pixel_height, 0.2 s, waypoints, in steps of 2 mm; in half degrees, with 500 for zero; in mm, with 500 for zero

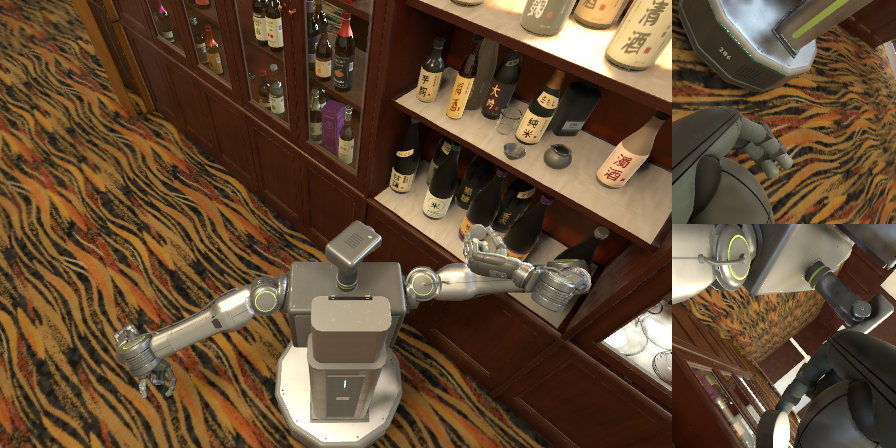R 412 872 646, -9 3 100, -91 40 -9, 28, tips 18 18 148, 19 74 149, 8 54 75, -12 51 67, -26 50 61. L -636 1583 412, 16 21 -97, -79 -56 -25, 70, tips 18 -12 148, 28 -99 149, 8 -99 149, -12 -48 78, -26 -46 71. Camera 2110, 2 79 62, 100 -3 0

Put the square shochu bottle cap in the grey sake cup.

R478228626496503504485t500511499i502490497m500500500r500500500l500500500 L156392264t500500500i500501500m500500500r500500500l501500500
